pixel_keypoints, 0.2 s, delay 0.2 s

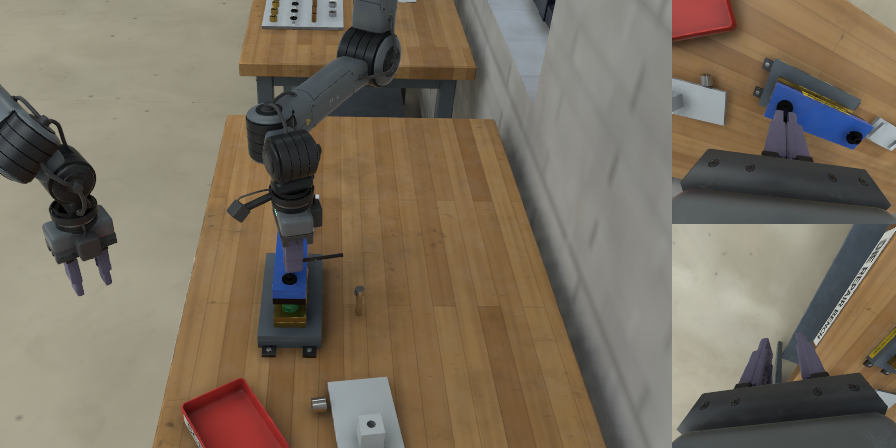R -398 91 1198, -2 79 61, 81 -34 47, 36. L -71 63 1221, -2 79 62, -23 -60 76, 5. Base. Camera 963, 2 -79 -62

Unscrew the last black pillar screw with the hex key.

R242495500 L455469501451534517463579483
